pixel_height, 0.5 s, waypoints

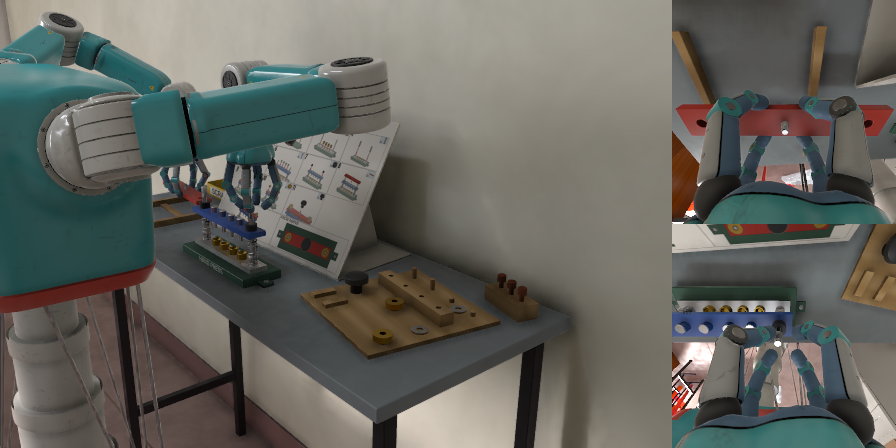R -150 359 1179, 0 100 1, -12 1 -99, 28, tips 0 -21 123, 21 0 122, 0 21 122, -20 0 122. L -355 443 1565, 0 100 0, 98 0 -21, 48, tips 0 31 122, 31 0 122, 0 -31 122, -31 0 122. Base. Camera 506, 0 32 95, 100 1 0

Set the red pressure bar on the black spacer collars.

R334241114500485500509t500496501i505500501m500504501r495500501 L202171147501495501485t500477490i469500485m500531485r532500484
